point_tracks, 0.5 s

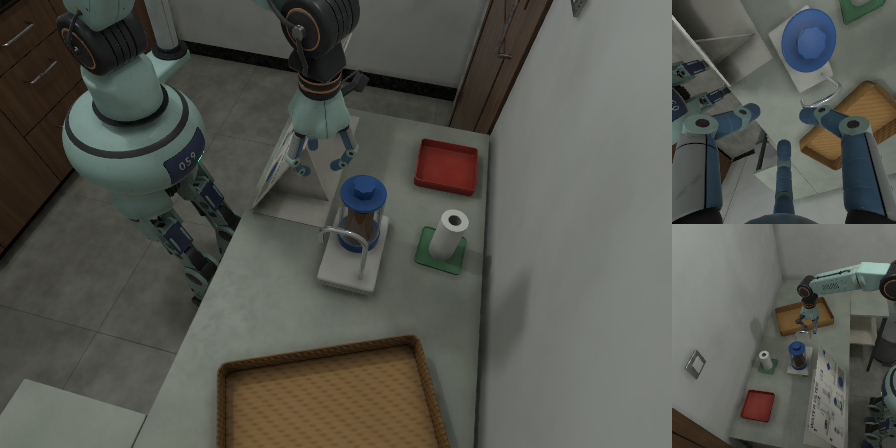R -30 -110 689, -5 56 83, 26 81 -53, 49, tips 0 -39 146, 25 14 145, -25 15 145. Base. Camera 828, 3 -56 -83
0: (318.3, 103.3, 0.589)
1: (312.9, 145.2, 0.707)
2: (322.4, 174.1, 0.671)
3: (0.000, -0.039, 0.146)
4: (0.025, 0.014, 0.145)
5: (-0.025, 0.015, 0.145)
base: (0.000, 0.000, 0.000)

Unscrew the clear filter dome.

0: (351.3, 110.2, 0.611)
1: (358.1, 150.4, 0.730)
2: (333.8, 177.3, 0.692)
3: (0.000, -0.037, 0.147)
4: (0.033, 0.019, 0.146)
5: (-0.033, 0.019, 0.146)
